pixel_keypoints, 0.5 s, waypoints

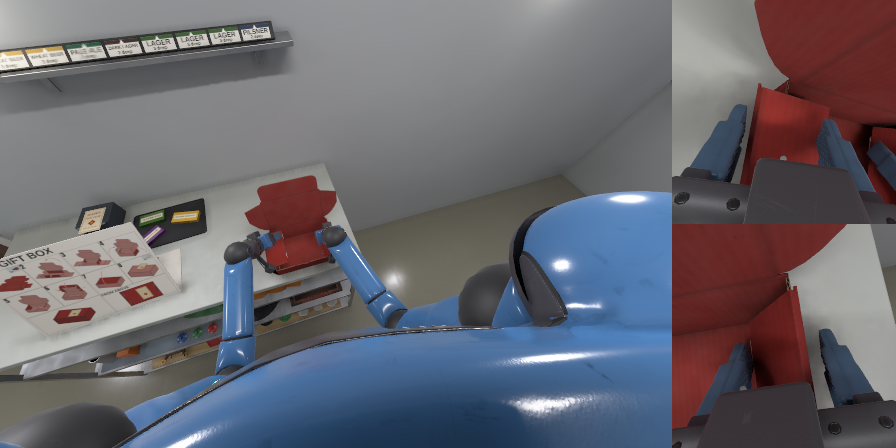R -43 35 927, -18 -4 98, 95 -25 16, 63. L -255 61 860, 10 -12 99, 89 -43 -14, 67. Base. Head -17 58. Camera 846, 0 -53 -85

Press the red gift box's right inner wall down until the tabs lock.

R494517508482517509498510505 L419532501443515501424529501 B500500500
